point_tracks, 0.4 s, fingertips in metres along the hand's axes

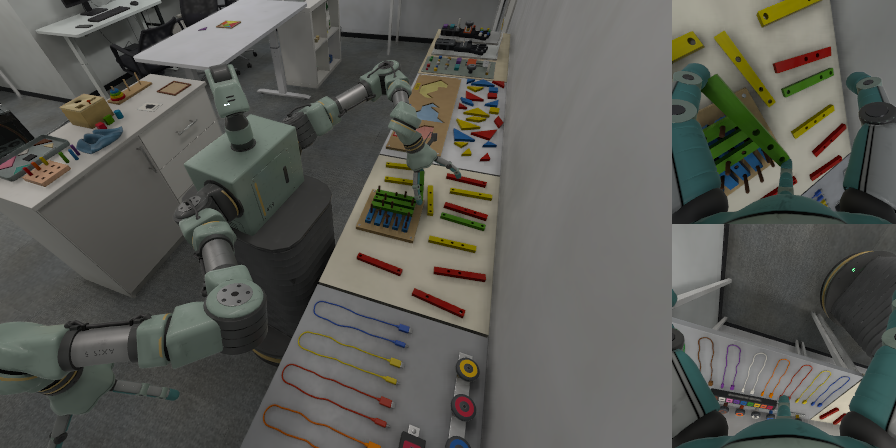R -410 330 593, 5 65 75, 49 -67 55, 142, tips 0 -108 127, 96 55 129, -96 55 129. L 321 -138 1037, 52 64 57, 83 -22 -52, 142, tips 0 80 146, 80 -41 141, -81 -42 141. Base. Camera 838, -5 -66 -75
0: (75.8, 379.4, 0.503)
1: (78.2, 442.3, 0.548)
2: (153.4, 358.0, 0.638)
3 thumb: (0.000, -0.108, 0.127)
4 index: (0.096, 0.055, 0.129)
5 middle: (-0.096, 0.055, 0.129)
10: (418.4, 153.8, 0.969)
11: (457.0, 174.1, 0.995)
12: (408.5, 188.1, 1.079)
13 thumb: (0.000, 0.080, 0.146)
14 index: (0.080, -0.041, 0.141)
15 middle: (-0.081, -0.042, 0.141)
base: (0.000, 0.000, 0.000)

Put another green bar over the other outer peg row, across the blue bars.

0: (75.7, 379.5, 0.502)
1: (78.1, 442.4, 0.548)
2: (153.4, 358.2, 0.638)
3 thumb: (0.000, -0.109, 0.127)
4 index: (0.096, 0.055, 0.128)
5 middle: (-0.096, 0.055, 0.128)
10: (410.8, 160.2, 0.950)
11: (447.4, 171.9, 1.006)
12: (401.5, 195.3, 1.058)
14 index: (0.067, -0.039, 0.146)
15 middle: (-0.067, -0.039, 0.147)
